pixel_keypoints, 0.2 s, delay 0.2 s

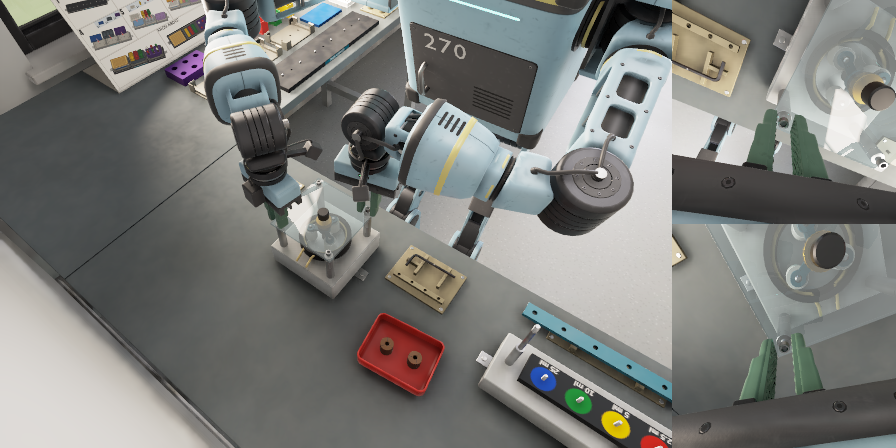R -108 -13 816, 3 60 80, 66 59 -47, 16. L 60 -32 824, 3 60 80, -91 -32 28, 16. Base. Camera 781, -3 -60 -80

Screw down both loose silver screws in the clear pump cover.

R432422499436488489446488510 L532405499526476491535470508 B500500500
